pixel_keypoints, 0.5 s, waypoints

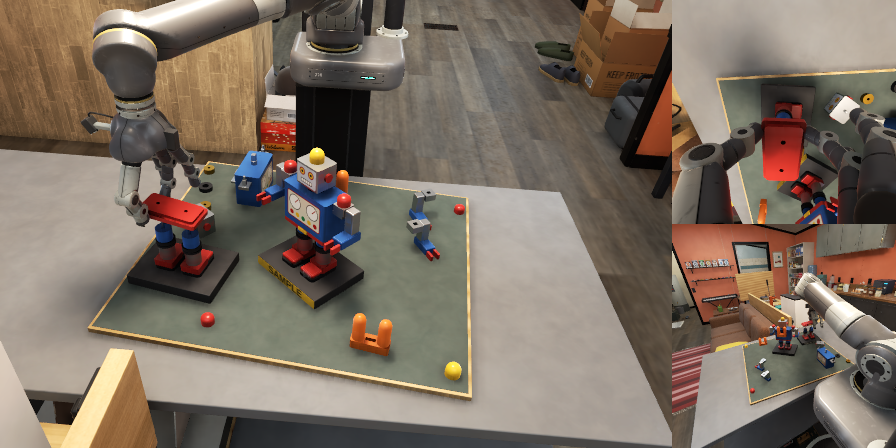R -324 -40 978, -5 80 60, 28 -57 77, 52, tips 0 -39 176, 30 94 176, 0 36 178, -30 95 176. Base. Camera 752, 5 -80 -60

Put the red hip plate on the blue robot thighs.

R305381505311483510327457498t500515497i500500500m500477494r500500501 B500500500
